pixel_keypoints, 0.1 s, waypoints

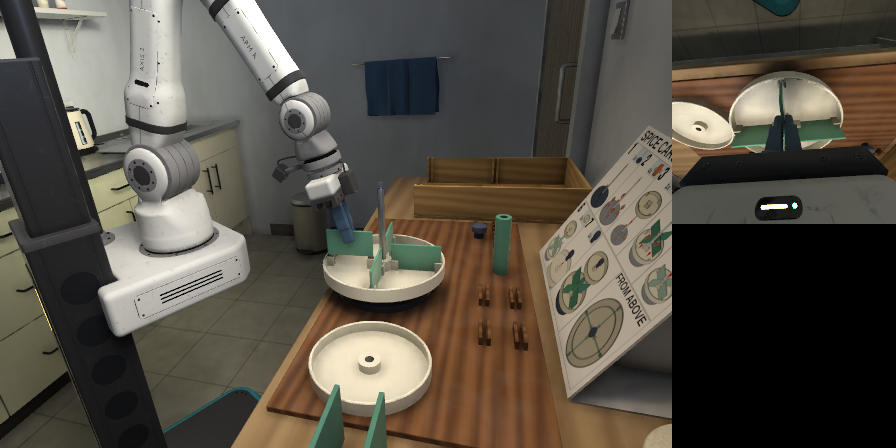R 24 20 772, 34 90 29, 28 -39 88, 3. Base. Camera 428, -8 -92 -38

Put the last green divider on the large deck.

R491425502511519505513513499 B500500500
